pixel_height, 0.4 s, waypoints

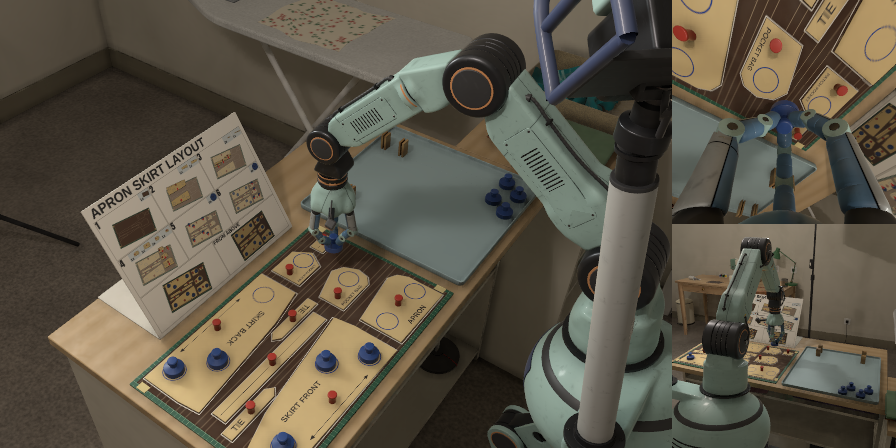R -3 1018 1094, 1 100 0, -84 1 54, 10, tips 0 -13 146, 12 7 146, -10 7 147. Base. Camera 1126, 0 67 74, 100 0 0

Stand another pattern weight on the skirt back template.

R286255098499475501490t500516491i481489488m522488486 B500500500
